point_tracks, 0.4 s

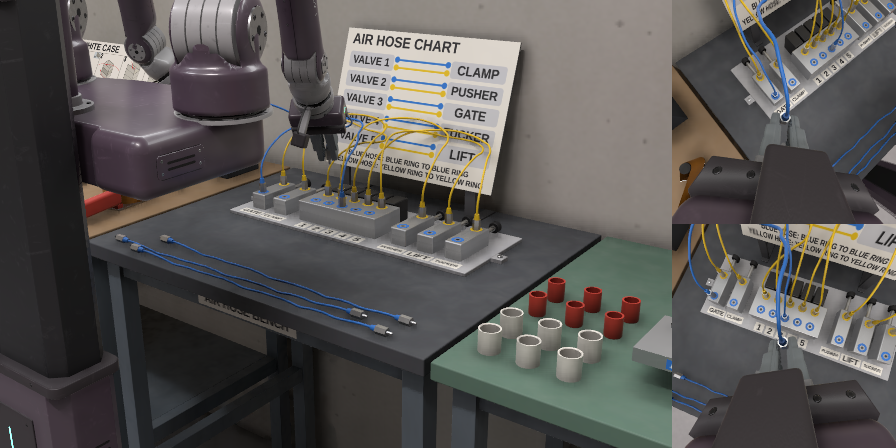R -15 -134 1629, 16 58 80, 98 -2 -19, 13. L -238 -190 1799, 60 72 33, 4 38 -92, 13. Base. Camera 621, -2 -94 -34
0: (315.0, 105.6, 1.533)
1: (317.9, 150.5, 1.632)
2: (335.7, 149.8, 1.626)
10: (179.3, 84.1, 1.759)
11: (217.7, 132.3, 1.784)
12: (219.0, 127.6, 1.814)
base: (0.000, 0.000, 0.000)

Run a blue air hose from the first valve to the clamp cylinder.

0: (288.2, 117.1, 1.609)
1: (300.3, 151.3, 1.715)
2: (310.1, 151.9, 1.709)
10: (215.0, 103.1, 1.746)
11: (259.2, 145.3, 1.773)
12: (259.0, 142.7, 1.792)
